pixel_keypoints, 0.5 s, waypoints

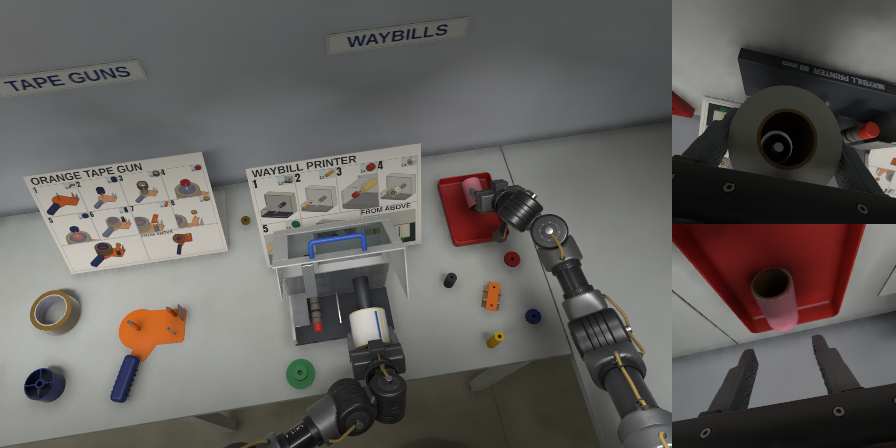R 388 -87 1335, -9 -28 96, -99 15 -5, 56. L 80 259 1190, -10 -38 92, -99 14 -5, 83. Camera 1293, -2 -43 -90

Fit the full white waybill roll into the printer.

R666465500 L542706503513663503552654502
